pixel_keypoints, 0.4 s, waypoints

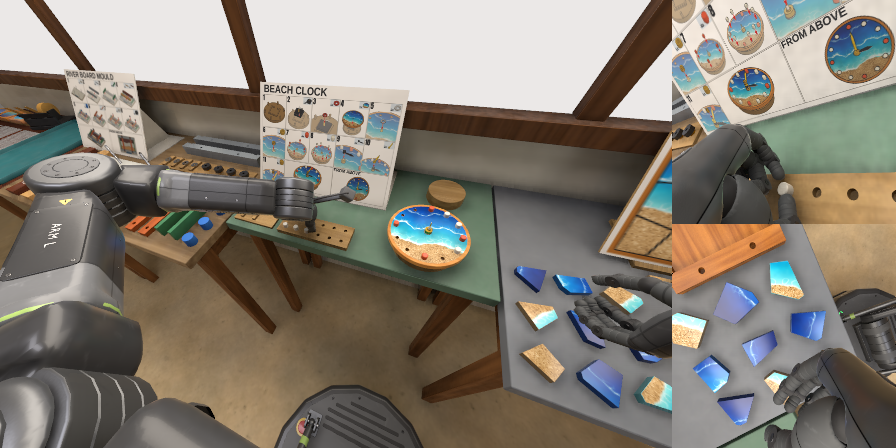R 406 105 344, -2 -19 98, 9 98 19, 20, tips 15 30 125, 21 65 125, 4 65 125, -13 65 121, -27 67 109. L -67 -4 621, 6 62 78, 17 77 -62, 7, tips 18 -31 106, 18 -63 108, 6 -44 74, -10 -40 66, -21 -39 59. Base. Camera 1254, -7 -65 -75

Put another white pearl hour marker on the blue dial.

R883686501765581500762621502t500499499i500500500m500500500r500500500l500500500 L468448500475500504474493496t500495500i501506500m500501499r500500500l500500500 B499500500
